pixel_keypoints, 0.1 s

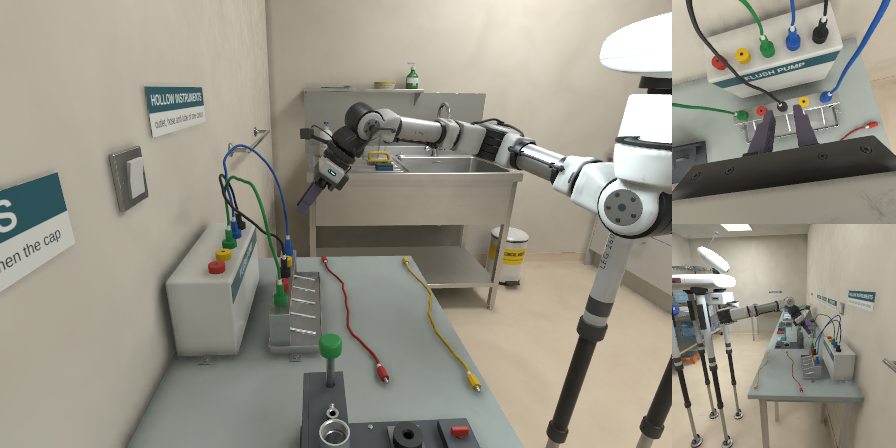R -74 -41 816, -59 77 25, -5 -35 94, 26. Base. Camera 1325, 1 -94 -35

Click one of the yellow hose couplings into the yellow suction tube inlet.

R509405526486480522482471520 B500500500
